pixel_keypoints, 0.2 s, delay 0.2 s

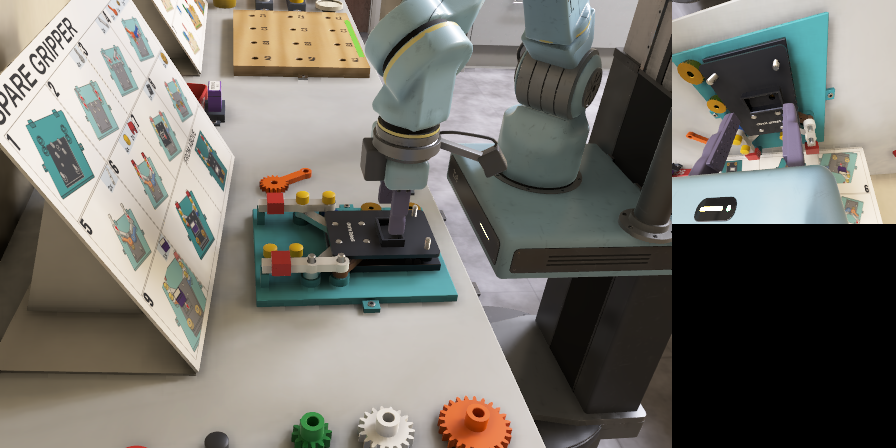R 66 -4 765, -6 83 55, 13 56 -82, 53. Camera 1337, 7 -83 -55

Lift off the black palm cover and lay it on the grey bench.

R571368514551484514565543511
